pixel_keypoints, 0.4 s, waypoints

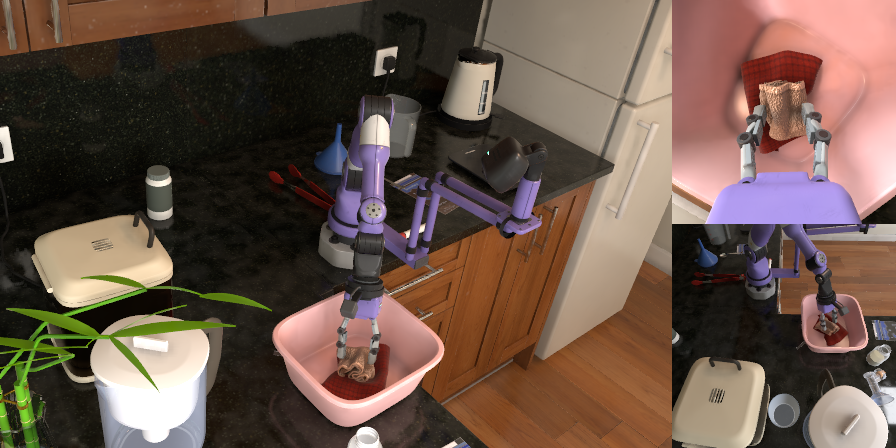R 38 235 1293, -10 97 22, -96 -15 23, 44. Camera 973, 10 -82 -56

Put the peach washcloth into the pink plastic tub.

R529574491546675489498661494
